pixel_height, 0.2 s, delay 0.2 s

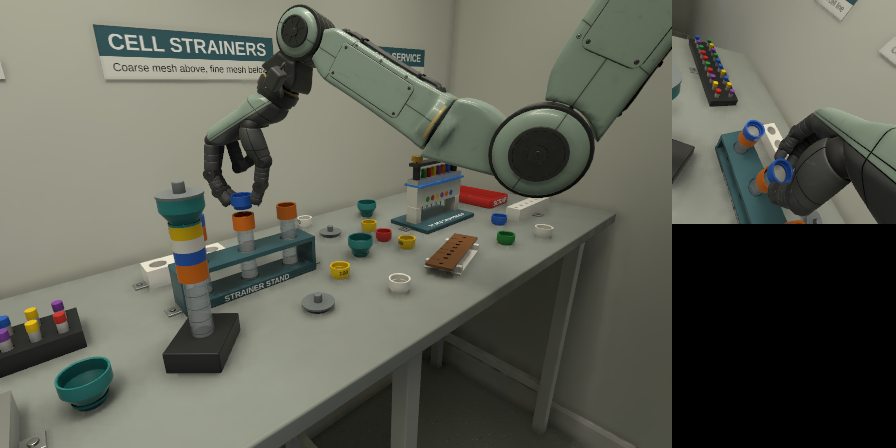R -161 152 598, 0 100 -1, -96 1 27, 29, tips 20 32 148, 31 80 149, 8 80 149, -14 51 67. Base. Camera 320, -1 33 94, 100 3 0

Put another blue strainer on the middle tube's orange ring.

R240195167501501501485t501513497i499492498m500494498r500500500 B500500500
